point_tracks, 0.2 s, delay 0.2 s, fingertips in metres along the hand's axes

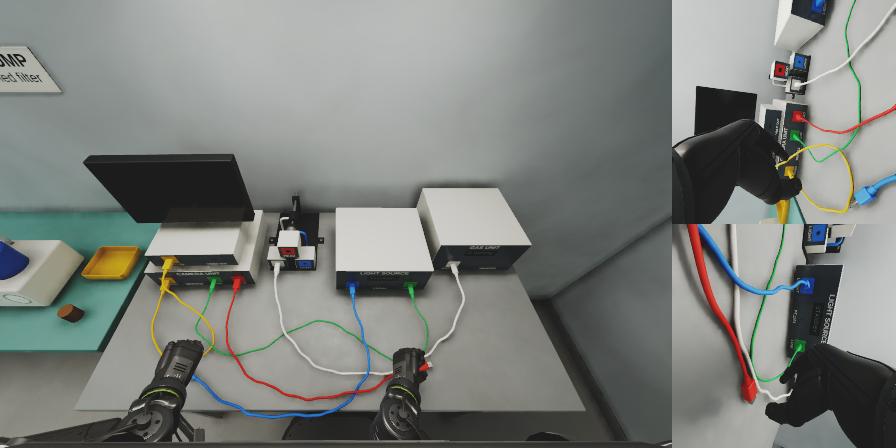R 198 334 613, 74 28 61, -24 -74 63, 17, tips 13 19 105, 13 61 106, 5 37 62, -8 34 55, -18 33 50. L -313 278 534, -55 30 78, -30 80 -52, 15, tips 13 -20 104, 12 -58 105, 5 -36 62, -8 -34 56, -18 -33 50. Base. Head 0 50. Camera 1589, 0 -65 -76
0: (387.0, 366.8, 0.540)
1: (421.9, 372.2, 0.602)
2: (415.1, 355.3, 0.625)
3 thumb: (0.013, 0.019, 0.105)
4 index: (0.013, 0.061, 0.106)
5 middle: (0.005, 0.037, 0.062)
6 ring: (-0.008, 0.034, 0.055)
7 little: (-0.018, 0.033, 0.050)
10: (190.0, 364.2, 0.441)
11: (178.5, 366.3, 0.525)
12: (188.8, 348.2, 0.543)
13 thumb: (0.013, -0.020, 0.104)
14 index: (0.012, -0.058, 0.105)
15 middle: (0.005, -0.036, 0.062)
16 ring: (-0.008, -0.034, 0.056)
17 little: (-0.018, -0.033, 0.050)
base: (0.000, 0.000, 0.000)
head: (-0.001, 0.869)

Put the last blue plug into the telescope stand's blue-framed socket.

0: (387.1, 366.8, 0.540)
1: (422.0, 372.2, 0.602)
2: (415.1, 355.2, 0.625)
7 little: (-0.018, 0.033, 0.049)
10: (191.6, 379.8, 0.489)
11: (169.4, 376.2, 0.563)
12: (181.2, 359.8, 0.583)
17 little: (-0.018, -0.032, 0.050)
